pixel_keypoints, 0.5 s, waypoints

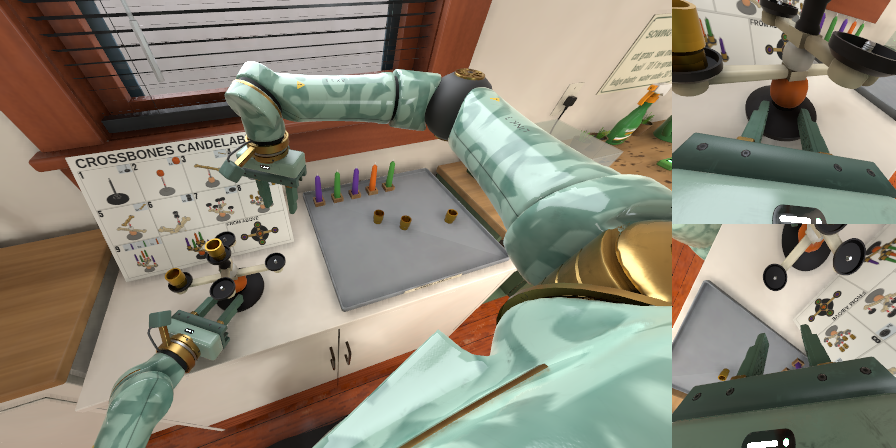R -116 -42 513, -2 67 74, -96 -23 18, 46. L -244 168 556, 27 -48 84, 96 21 -19, 41. Base. Head -37 48. Camera 551, 0 -67 -74

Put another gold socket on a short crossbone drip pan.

R496394650508458649482465603 L352679511404616513383607511 B500500500 E500500
